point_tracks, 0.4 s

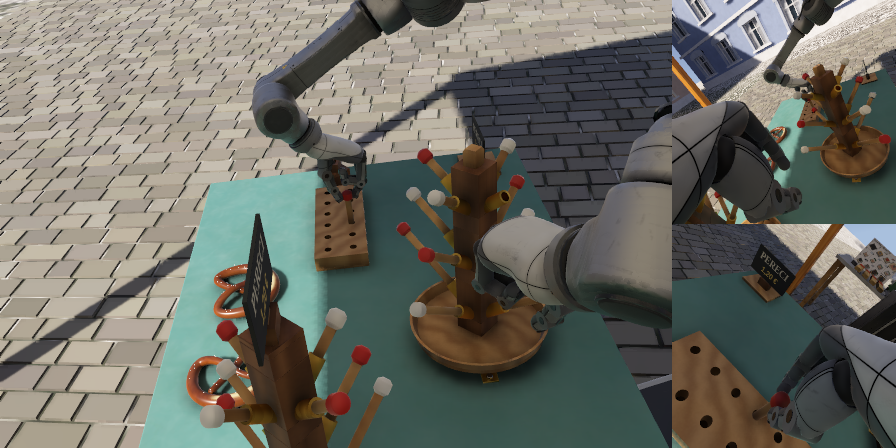R 21 -59 1324, 12 83 54, 96 -24 15, 5, tips 16 35 134, 17 66 135, 7 47 74, -11 44 65. L 185 78 665, 13 63 77, 53 61 -59, 12, tips 15 -31 134, 16 -71 136, 7 -47 80, -11 -44 71. Base. Camera 772, -13 -83 -54
0: (338.3, 136.5, 1.259)
1: (339.7, 193.9, 1.322)
2: (352.0, 190.9, 1.326)
3: (0.016, 0.035, 0.134)
4: (0.017, 0.066, 0.135)
5: (0.007, 0.047, 0.074)
6: (-0.011, 0.044, 0.065)
10: (538.0, 225.4, 0.573)
11: (536.9, 314.5, 0.656)
12: (514.3, 292.1, 0.675)
13: (0.015, -0.031, 0.134)
14: (0.016, -0.071, 0.136)
15: (0.007, -0.047, 0.080)
16: (-0.011, -0.044, 0.071)
base: (0.000, 0.000, 0.000)

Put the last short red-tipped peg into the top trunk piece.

0: (337.7, 100.9, 1.209)
1: (339.8, 161.6, 1.274)
2: (350.2, 159.3, 1.277)
3: (0.017, 0.049, 0.130)
4: (0.019, 0.053, 0.131)
5: (0.007, 0.048, 0.069)
6: (-0.011, 0.045, 0.061)
10: (538.3, 225.6, 0.573)
11: (537.1, 314.7, 0.656)
12: (514.4, 292.2, 0.674)
14: (0.016, -0.070, 0.136)
